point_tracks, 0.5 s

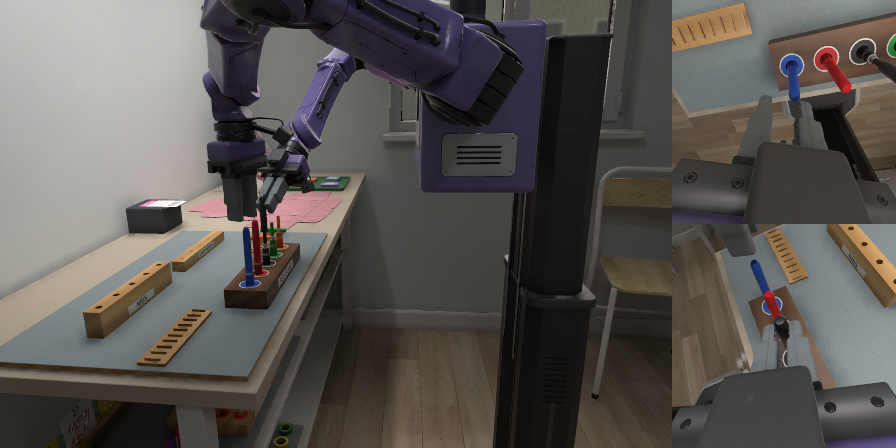R -139 -39 973, -30 76 -57, -92 -8 38, 11. L -161 -21 843, 3 96 26, 51 -24 83, 24. Base. Camera 1183, -3 -96 -26
0: (286.8, 161.7, 1.042)
1: (272.0, 204.0, 0.967)
2: (258.3, 202.9, 0.979)
10: (235.7, 140.5, 0.811)
11: (249.6, 208.1, 0.861)
12: (232.4, 213.7, 0.824)
base: (0.000, 0.000, 0.000)

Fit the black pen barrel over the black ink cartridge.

0: (287.2, 172.7, 1.047)
1: (270.0, 215.4, 0.975)
2: (261.4, 214.6, 0.983)
10: (235.6, 140.7, 0.811)
11: (249.5, 208.3, 0.861)
12: (232.3, 213.9, 0.824)
